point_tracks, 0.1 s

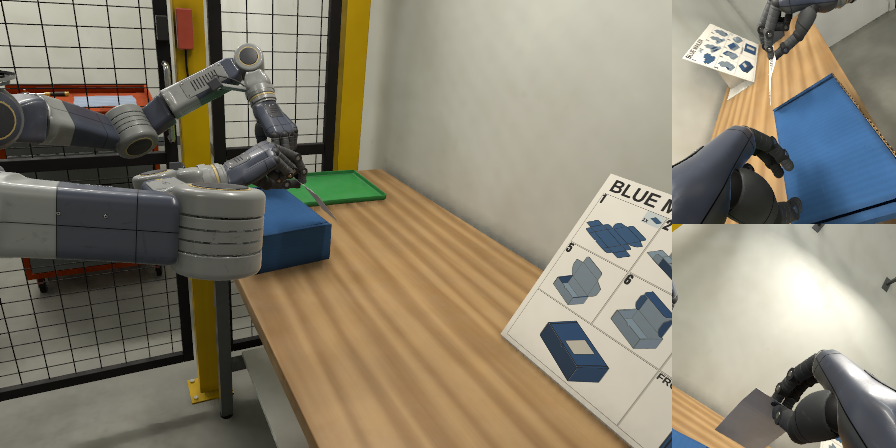R -71 -77 871, 73 35 59, 50 -86 -12, 0, tips 15 43 123, 23 54 124, 6 54 124, -10 43 56, -22 42 51. L -144 -129 1089, -6 91 40, -64 -34 69, 29, tips 15 -25 124, 24 -69 125, 6 -70 126, -10 -40 66, -22 -39 59. Base. Camera 1321, 6 -91 -40
0: (238.1, 150.7, 0.800)
1: (292.2, 184.8, 0.872)
2: (297.8, 175.0, 0.870)
3: (0.015, 0.043, 0.123)
4: (0.023, 0.054, 0.124)
5: (0.006, 0.054, 0.124)
6: (-0.010, 0.043, 0.056)
7: (-0.022, 0.042, 0.051)
10: (270.6, 111.1, 1.040)
11: (264.5, 162.3, 1.106)
12: (276.6, 168.1, 1.072)
13: (0.015, -0.025, 0.124)
14: (0.024, -0.069, 0.125)
15: (0.006, -0.070, 0.126)
16: (-0.010, -0.040, 0.066)
17: (-0.022, -0.039, 0.059)
base: (0.000, 0.000, 0.000)

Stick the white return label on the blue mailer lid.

0: (224.0, 143.2, 0.838)
1: (276.4, 176.6, 0.911)
2: (281.7, 167.3, 0.909)
3: (0.016, 0.056, 0.117)
4: (0.021, 0.046, 0.122)
5: (0.005, 0.047, 0.120)
10: (270.4, 111.4, 1.041)
11: (264.3, 162.5, 1.106)
12: (276.5, 168.4, 1.072)
13: (0.014, -0.024, 0.124)
15: (0.006, -0.070, 0.125)
16: (-0.011, -0.040, 0.066)
17: (-0.021, -0.039, 0.059)
